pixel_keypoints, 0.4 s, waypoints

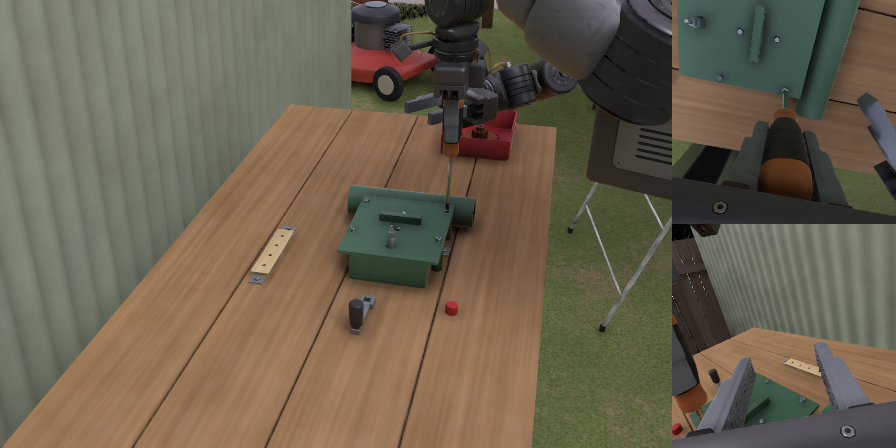R 148 -190 1411, -84 27 -47, -54 -41 74, 54. L 187 -149 1322, 4 88 48, 28 -47 84, 29. Base. Camera 721, -1 -87 -49

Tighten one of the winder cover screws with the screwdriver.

R639310500599342500572322500 L619251503621359488609363514 B500500500
